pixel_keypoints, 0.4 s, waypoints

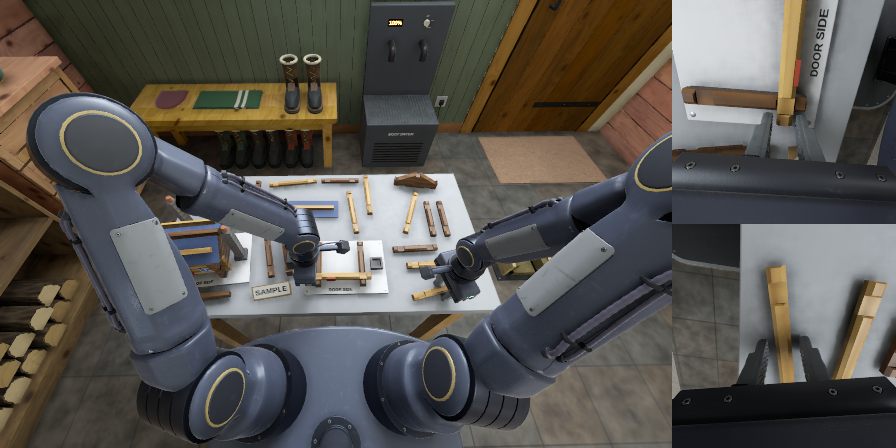R 282 174 699, 0 55 83, -25 -81 54, 35. L -70 138 697, 0 56 83, 1 83 -56, 26. Base. Camera 693, 0 -55 -83

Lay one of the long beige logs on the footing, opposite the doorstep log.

R622569500606601514603591487 L468544500472590497473561504 B500500500
